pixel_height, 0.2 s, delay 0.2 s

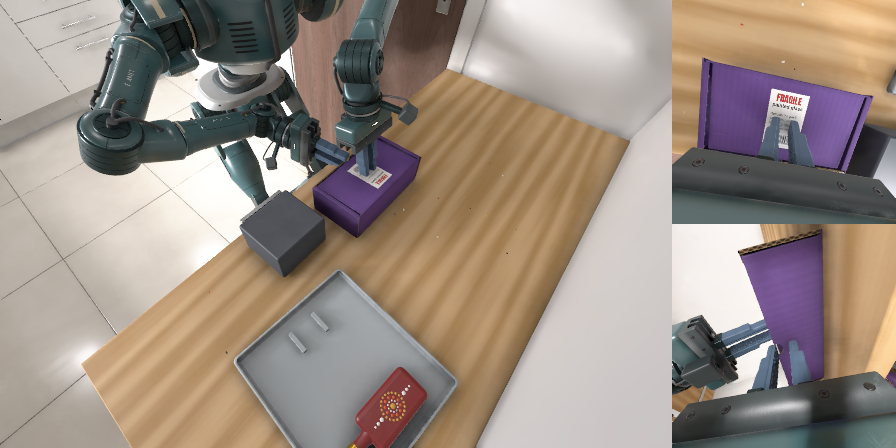R 10 483 501, 88 16 -44, -13 99 11, 16. L 63 461 457, 13 98 -13, -67 0 -74, 13. Base. Camera 545, -1 83 56, 100 1 0

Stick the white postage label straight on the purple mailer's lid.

R341159061 L359163080501500500501 B500500500
